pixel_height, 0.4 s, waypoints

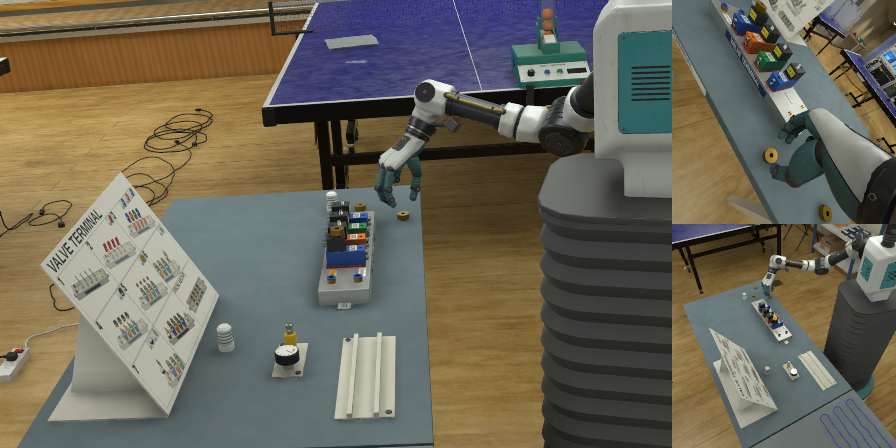R 82 743 2033, -1 100 0, -90 0 -45, 39, tips 15 20 124, 24 74 125, 6 74 125, -10 40 66, -22 39 60. Base. Camera 795, -3 36 93, 100 9 0

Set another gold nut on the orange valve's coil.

R402212015500500500501t500500500i500500500m500500500r500500500l500500500
